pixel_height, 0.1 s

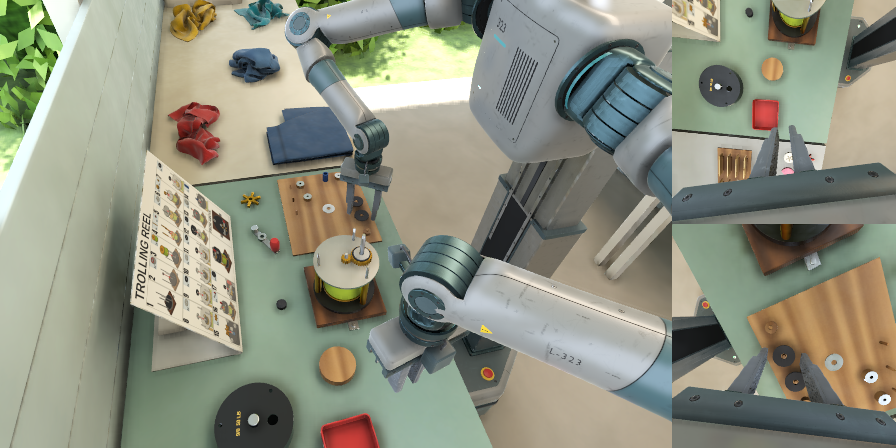R 101 847 811, 0 100 0, -95 0 32, 59. L 121 609 243, 0 100 0, 89 0 46, 19. Base. Camera 874, 2 74 67, 100 -3 0

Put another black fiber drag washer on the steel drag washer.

R361213021500500500460 L403376265500500500500 B500500500
